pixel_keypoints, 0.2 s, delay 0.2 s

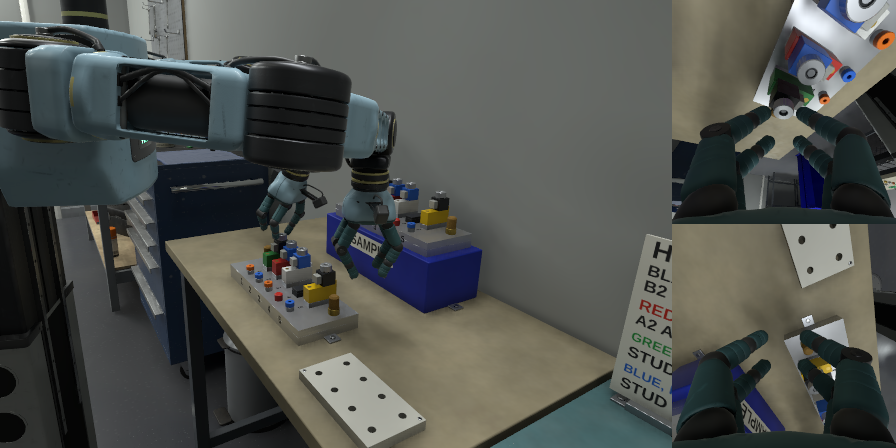R 50 70 772, -3 95 30, -99 3 -17, 32, tips 19 -24 131, 19 24 131, -19 24 131, -19 -23 131. L -132 7 1019, -34 82 46, -52 24 -82, 25, tips 18 20 130, 19 -21 131, -19 -18 130, -19 18 130. Base. Camera 1288, 2 -95 -30

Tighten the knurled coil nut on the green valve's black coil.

R532457500543559499515561501t500500500i500500500m500500499r500500499 L457430531443510488435504483t500500501i500501500m500498501r500501500 B500500500
